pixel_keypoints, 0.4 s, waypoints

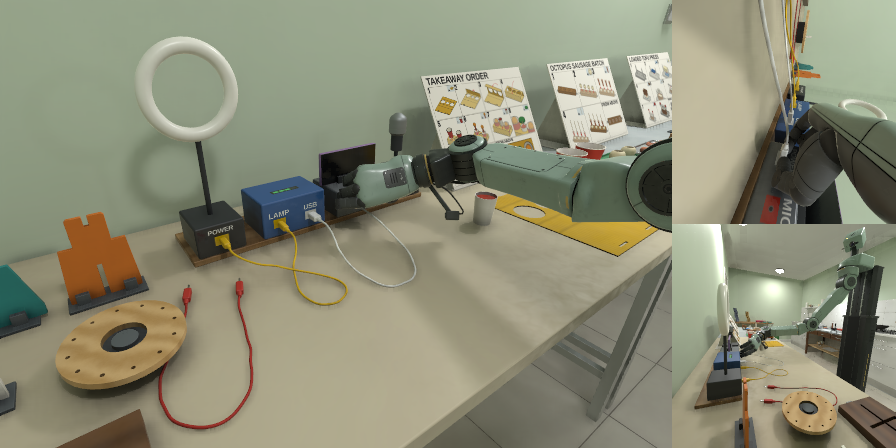R 26 -48 837, -55 14 83, -81 17 -56, 0, tips 23 42 127, 25 68 130, 8 54 75, -13 52 67. Camera 378, -1 -89 -45

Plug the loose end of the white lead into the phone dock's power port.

R547447501513464498508466503t501517493i503485492m500500500r500500500
